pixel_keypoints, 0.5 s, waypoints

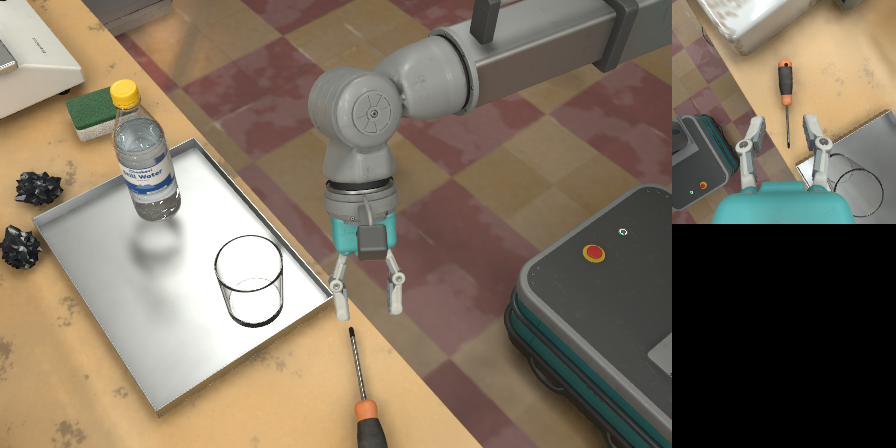R 32 80 725, 8 94 32, -99 11 -9, 39. Camera 801, 0 -61 -79

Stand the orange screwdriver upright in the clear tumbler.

R520537613554686604502697605
